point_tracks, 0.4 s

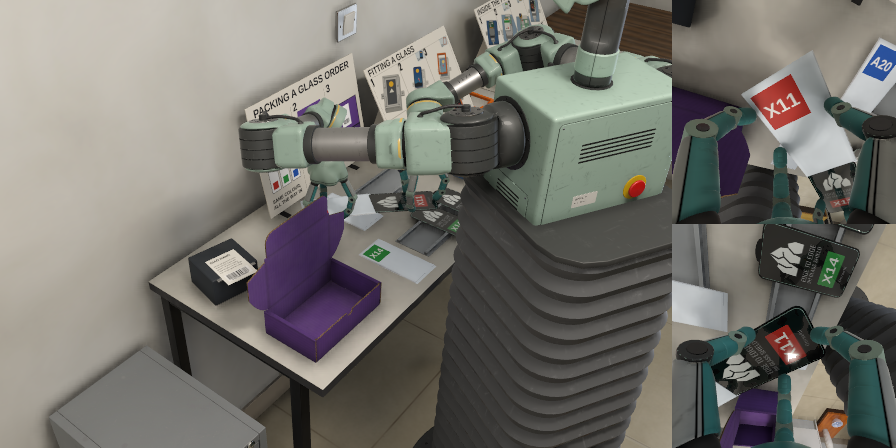R 199 -67 1767, 1 81 59, 58 48 -66, 73, tips 0 -45 146, 37 21 146, -40 24 146. L -18 -36 1723, 1 81 59, -20 -58 79, 77, tips 0 58 146, 33 -25 146, -32 -25 146. Base. Camera 1134, 0 -80 -60
0: (420.4, 152.4, 1.696)
1: (405.2, 186.8, 1.798)
2: (430.2, 204.2, 1.736)
3: (0.000, -0.045, 0.146)
4: (0.037, 0.021, 0.146)
5: (-0.040, 0.024, 0.146)
10: (326.5, 164.3, 1.652)
11: (323.3, 196.3, 1.762)
12: (331.2, 219.6, 1.685)
13: (0.000, 0.058, 0.146)
14: (0.033, -0.025, 0.146)
15: (-0.032, -0.025, 0.146)
base: (0.000, 0.000, 0.000)

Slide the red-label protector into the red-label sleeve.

0: (408.5, 150.8, 1.700)
1: (394.4, 187.0, 1.795)
2: (417.4, 200.6, 1.747)
3: (0.000, -0.037, 0.145)
4: (0.027, 0.016, 0.144)
5: (-0.027, 0.016, 0.144)
10: (326.4, 164.3, 1.652)
11: (323.8, 198.1, 1.756)
12: (330.5, 217.8, 1.691)
13: (0.000, 0.045, 0.146)
14: (0.029, -0.017, 0.144)
15: (-0.027, -0.016, 0.144)
